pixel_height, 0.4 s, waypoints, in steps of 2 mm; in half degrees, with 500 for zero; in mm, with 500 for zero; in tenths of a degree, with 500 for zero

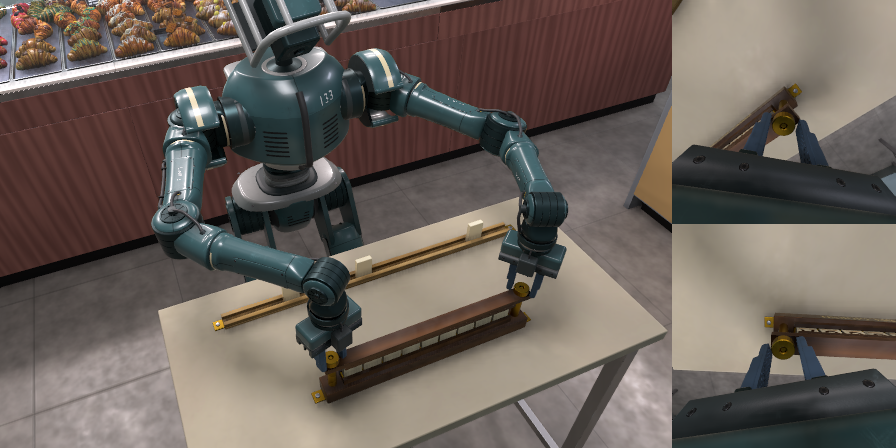R -36 866 585, 0 100 0, 78 0 62, 36. L 351 865 744, 0 100 0, 87 0 -49, 36. Base. Camera 1834, -2 67 74, 100 3 0

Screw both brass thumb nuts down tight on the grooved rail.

R330356484500489500481 L521286485500489500481 B500500500
